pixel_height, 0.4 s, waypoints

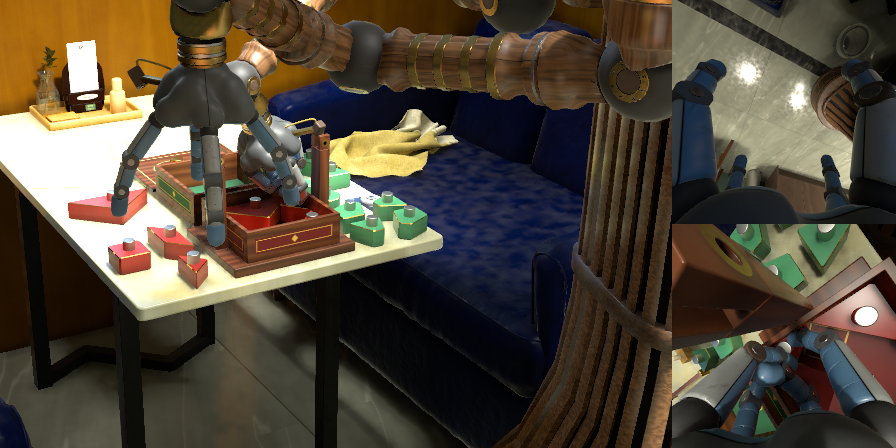R -74 818 2072, 33 89 32, -71 46 -54, 0, tips 0 13 157, 21 0 180, 0 -25 113, -16 0 177. L -157 538 1337, 0 100 0, -20 0 98, 195, tips 0 110 179, 110 0 179, 0 -110 179, -110 0 179. Base. Camera 895, 1 39 92, 100 -2 0

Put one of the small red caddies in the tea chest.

R290193076t500500501i507500500m500499501r494500500 L205197358 B500500500
